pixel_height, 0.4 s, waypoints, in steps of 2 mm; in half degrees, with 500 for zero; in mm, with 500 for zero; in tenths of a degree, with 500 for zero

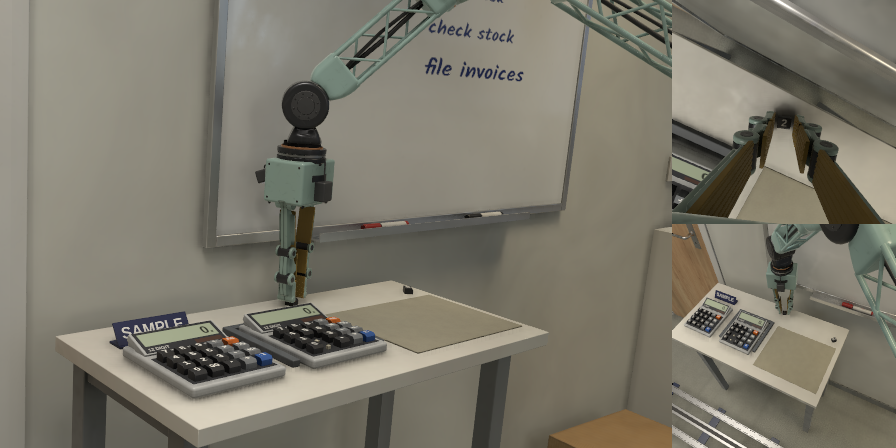R -49 412 1520, 0 100 0, 47 0 88, 28. Base. Camera 1248, 1 19 98, 100 -8 0

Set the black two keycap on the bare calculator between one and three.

R292288416500500500500 B500500500
